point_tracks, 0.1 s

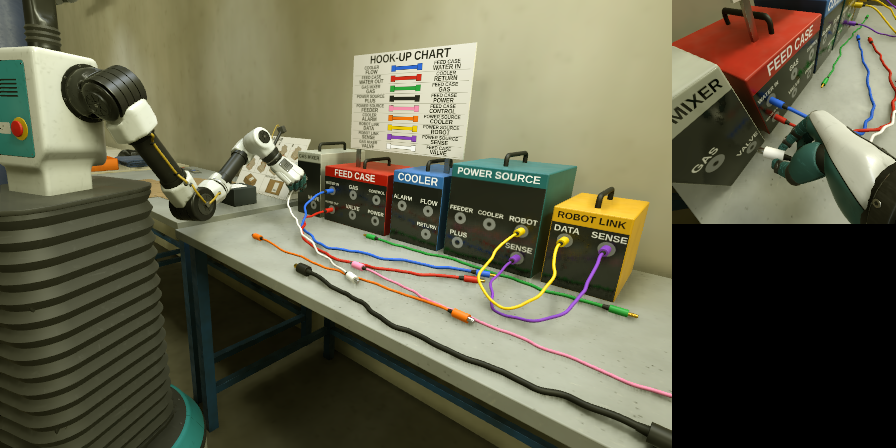R -135 -129 1357, 10 59 80, 86 35 -37, 5, tips 16 33 124, 15 60 126, 7 46 62, -11 44 55, -22 42 51. Base. Camera 377, 3 -96 -28
0: (290.5, 162.8, 1.261)
1: (294.2, 185.7, 1.362)
2: (300.0, 188.0, 1.353)
3: (0.016, 0.033, 0.124)
4: (0.015, 0.060, 0.126)
5: (0.007, 0.046, 0.062)
6: (-0.011, 0.044, 0.055)
7: (-0.022, 0.042, 0.051)
base: (0.000, 0.000, 0.000)

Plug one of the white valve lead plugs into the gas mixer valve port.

0: (288.4, 172.0, 1.288)
1: (296.4, 194.5, 1.386)
2: (300.4, 196.4, 1.375)
3: (0.018, 0.050, 0.119)
4: (0.018, 0.042, 0.119)
